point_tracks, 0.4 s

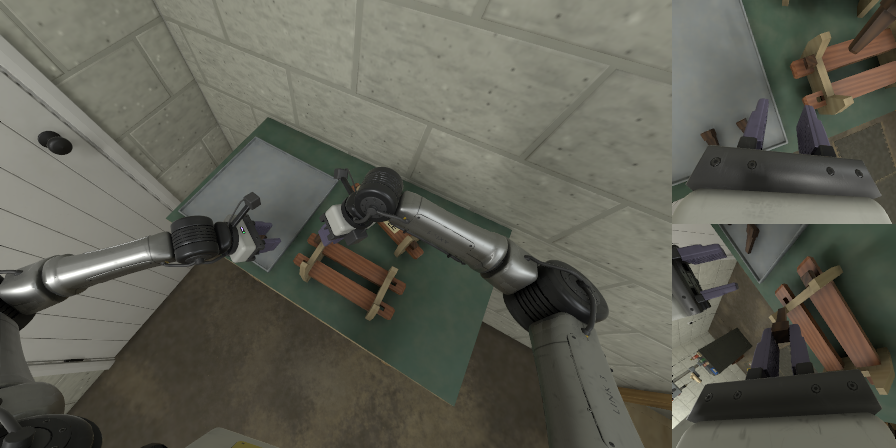R -14 25 565, -51 44 74, 77 -15 62, 17. L -164 31 615, 58 1 82, 52 77 -37, 38. Base. Head 15 64. Camera 703, 0 -44 -90
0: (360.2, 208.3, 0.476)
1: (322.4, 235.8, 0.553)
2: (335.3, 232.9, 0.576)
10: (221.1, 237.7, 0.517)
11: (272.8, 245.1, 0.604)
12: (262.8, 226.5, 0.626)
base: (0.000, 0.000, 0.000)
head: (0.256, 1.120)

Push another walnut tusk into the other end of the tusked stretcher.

0: (391.7, 225.3, 0.450)
1: (360.3, 252.9, 0.544)
2: (366.4, 248.3, 0.554)
10: (222.6, 235.3, 0.527)
11: (267.8, 244.6, 0.626)
12: (254.5, 229.7, 0.646)
head: (0.254, 1.120)
